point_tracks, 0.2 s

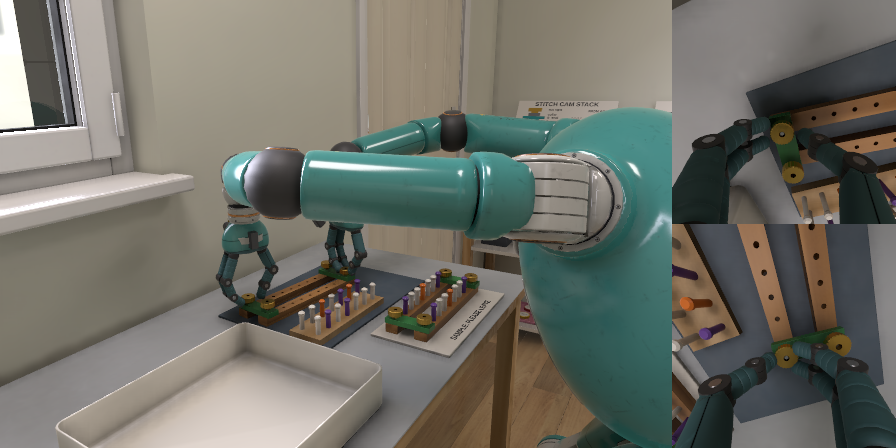R 24 92 1145, 2 96 27, -61 -20 76, 15, tips 0 -16 145, 12 17 146, -12 15 146. L -166 135 1013, 2 97 26, 84 -16 52, 30, tips 0 24 146, 12 -23 147, -12 -23 146. Base. Camera 445, -2 -96 -27
0: (345.3, 212.1, 1.113)
1: (351.2, 267.6, 1.132)
2: (341.2, 263.4, 1.159)
3: (0.000, -0.016, 0.145)
4: (0.012, 0.017, 0.146)
5: (-0.012, 0.015, 0.146)
10: (244.4, 233.2, 0.982)
11: (260.2, 290.2, 1.026)
12: (236.4, 296.1, 1.000)
13: (0.000, 0.024, 0.146)
14: (0.012, -0.023, 0.147)
15: (-0.012, -0.023, 0.146)
base: (0.000, 0.000, 0.000)

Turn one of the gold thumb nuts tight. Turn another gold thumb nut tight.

0: (345.3, 212.1, 1.113)
1: (349.1, 266.7, 1.138)
2: (343.3, 264.2, 1.154)
3: (0.000, 0.005, 0.135)
4: (0.012, -0.001, 0.139)
5: (-0.012, 0.000, 0.140)
10: (244.3, 232.9, 0.982)
11: (260.0, 289.9, 1.026)
12: (236.3, 295.7, 1.000)
